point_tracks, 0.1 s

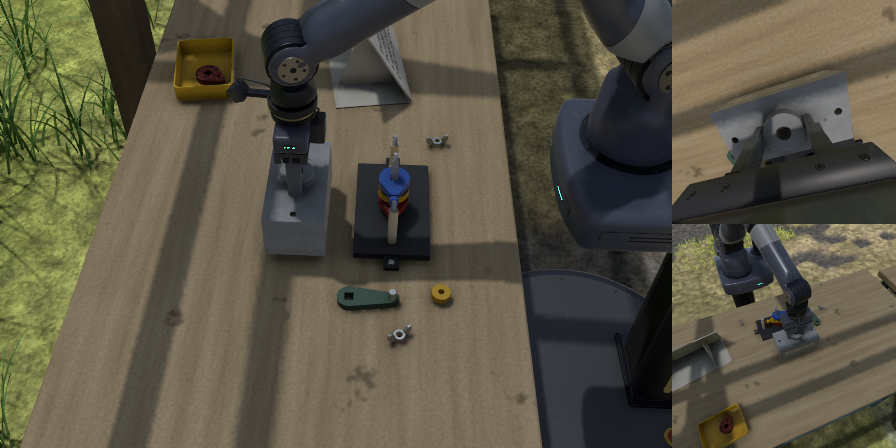R -59 -77 1200, 1 66 75, 7 -75 66, 52. Base. Camera 958, -1 -66 -75
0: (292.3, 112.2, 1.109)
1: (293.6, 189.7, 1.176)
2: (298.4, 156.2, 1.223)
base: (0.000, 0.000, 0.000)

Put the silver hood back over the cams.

0: (300.1, 86.7, 1.078)
1: (301.0, 165.4, 1.148)
2: (305.0, 136.7, 1.188)
